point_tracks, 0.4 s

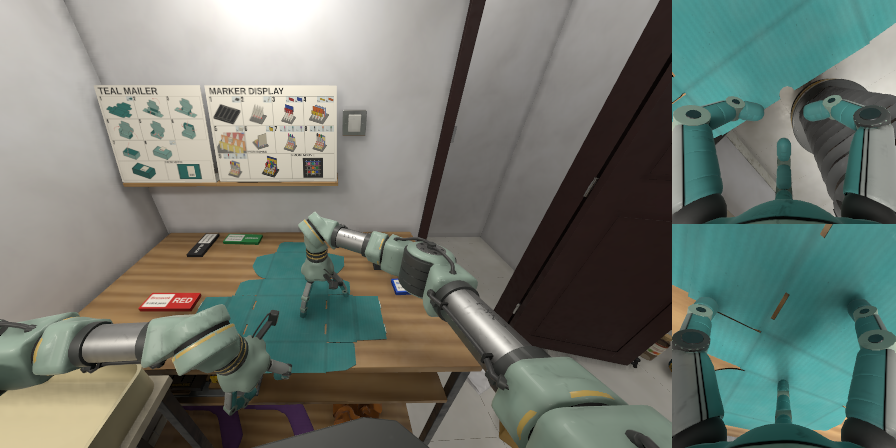R -54 219 703, -1 86 51, -100 1 -3, 142, tips 0 -85 146, 71 42 146, -73 41 146. L -154 329 484, 15 71 69, 99 -10 -11, 48, tips 0 32 133, 28 -16 133, -28 -16 133. Base. Head -12 30. Camera 560, 0 -86 -51
0: (316.5, 263.5, 0.642)
1: (343.6, 292.4, 0.705)
2: (291.9, 293.4, 0.701)
3: (0.000, -0.085, 0.146)
4: (0.071, 0.042, 0.146)
5: (-0.073, 0.041, 0.146)
10: (238.9, 359.3, 0.401)
11: (278.7, 374.7, 0.481)
12: (248.8, 375.5, 0.488)
13: (0.000, 0.032, 0.133)
14: (0.028, -0.016, 0.133)
15: (-0.028, -0.016, 0.133)
base: (0.000, 0.000, 0.000)
head: (-0.211, 0.528)

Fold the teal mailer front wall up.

0: (311.8, 274.2, 0.615)
1: (339.8, 303.5, 0.677)
2: (287.9, 304.3, 0.674)
3: (0.000, -0.079, 0.148)
4: (0.071, 0.041, 0.147)
5: (-0.070, 0.042, 0.147)
10: (238.4, 363.6, 0.401)
11: (279.0, 376.6, 0.482)
12: (249.2, 377.3, 0.490)
